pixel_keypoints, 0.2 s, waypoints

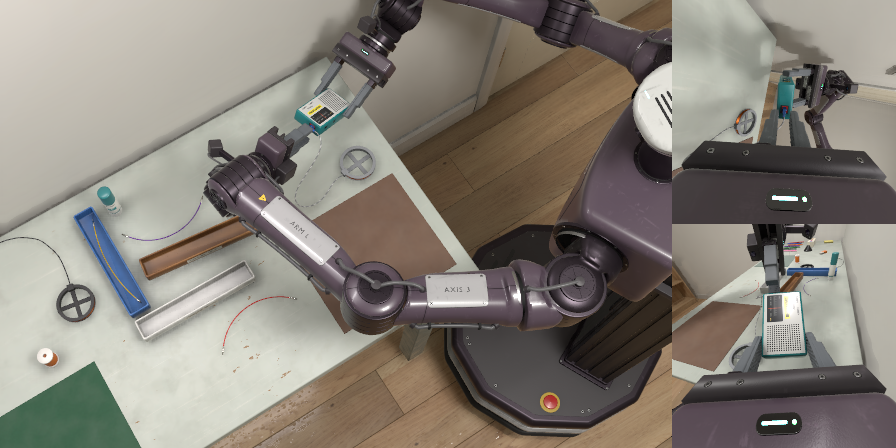R -3 -232 1700, -59 80 10, -77 -59 22, 60. L -60 -161 1633, 58 -52 63, 26 -61 -75, 16. Base. Camera 1611, 0 -34 -94

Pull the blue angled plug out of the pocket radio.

R535239500510330501486303499 L427408505472352504467372504 B500500500
